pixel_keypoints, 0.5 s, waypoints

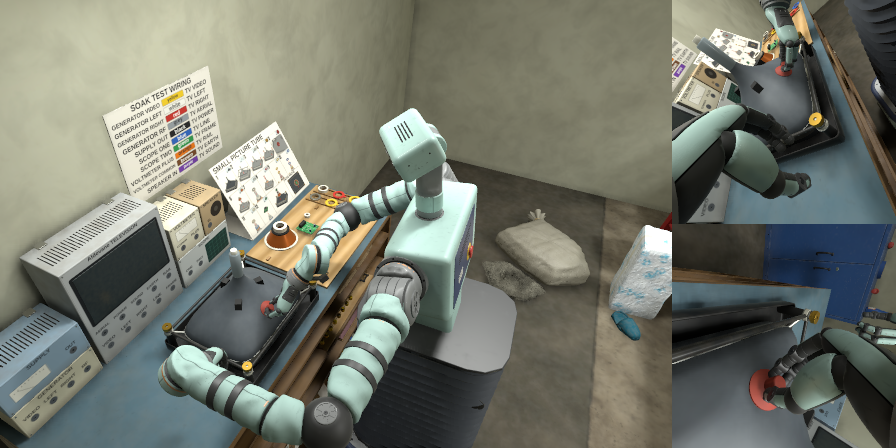R -181 233 1236, -65 33 68, -22 79 -58, 9, tips 13 26 105, 20 47 106, 5 48 104. L -268 350 1016, 0 78 63, -4 63 -78, 36, tips 13 -15 104, 20 -63 106, 6 -64 105. Base. Camera 1868, 0 -78 -63

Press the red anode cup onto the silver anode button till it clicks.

R459610501435618499433628503t502517495i498492497m500495498 L373679502379743501385710501t500500500i500500500m500500500 B500500500
